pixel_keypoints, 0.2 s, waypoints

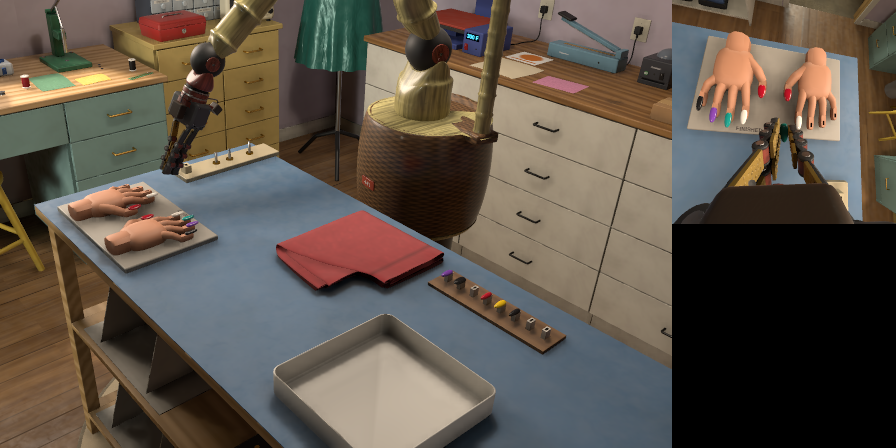R -414 -146 1727, -40 87 28, -73 -49 47, 13. Camera 1661, 3 -87 -49

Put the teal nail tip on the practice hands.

R338343506326412509321406508
